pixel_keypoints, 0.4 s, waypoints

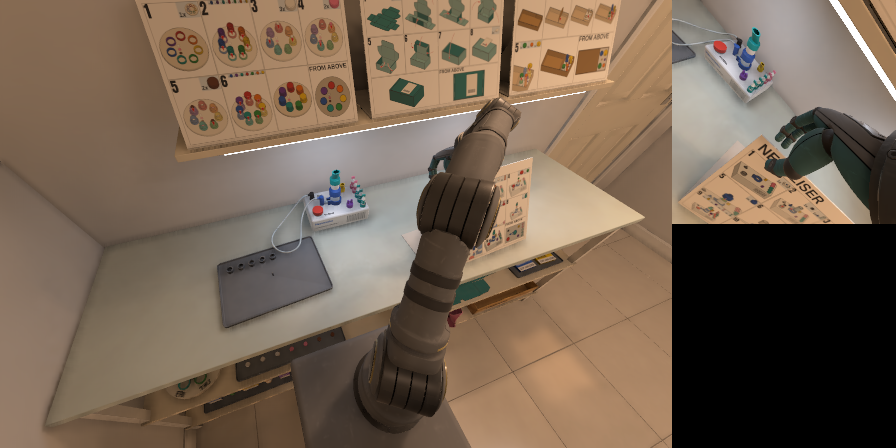R 292 -120 696, 8 79 61, -37 -54 75, 26, tips 13 20 105, 20 59 105, 6 58 105. Base. Head -19 49. Camera 735, 0 -66 -75

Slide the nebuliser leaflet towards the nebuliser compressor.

R607377523605445517593433525t500500500i500500500m500500500 B500500500
